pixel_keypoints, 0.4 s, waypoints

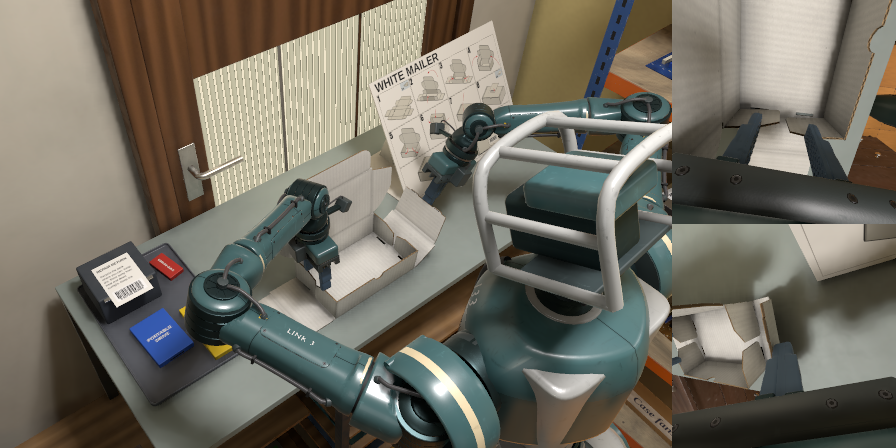R 196 -49 1399, -41 74 54, 68 -14 72, 0. L -37 98 1281, 6 68 73, 53 60 -60, 51. Base. Camera 1059, 1 -70 -72

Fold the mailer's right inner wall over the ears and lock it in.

R614397493584463494591461497 L476523510491601508471564511 B499500500
